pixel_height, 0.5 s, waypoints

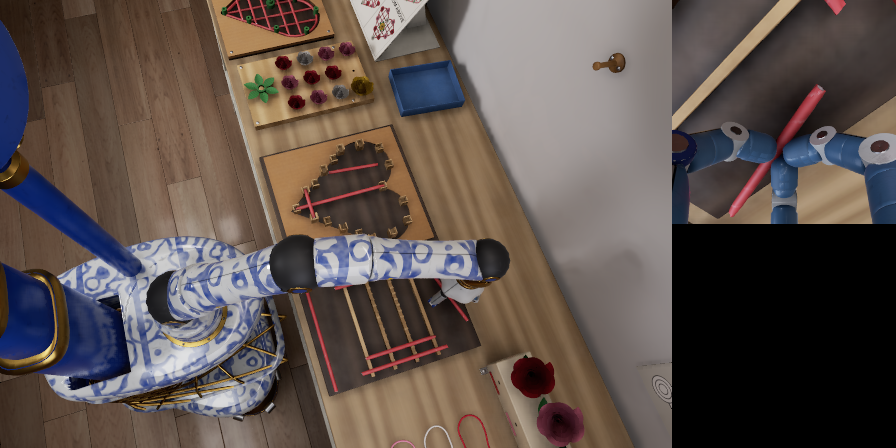R 309 1052 231, 0 100 0, 82 0 57, 4, tips 0 -14 133, 7 4 133, -7 4 133. Base. Camera 1092, 5 94 34, 100 -6 0

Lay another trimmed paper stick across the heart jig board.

R422260069500444501496t500503498i496497497m504497496 B500500500
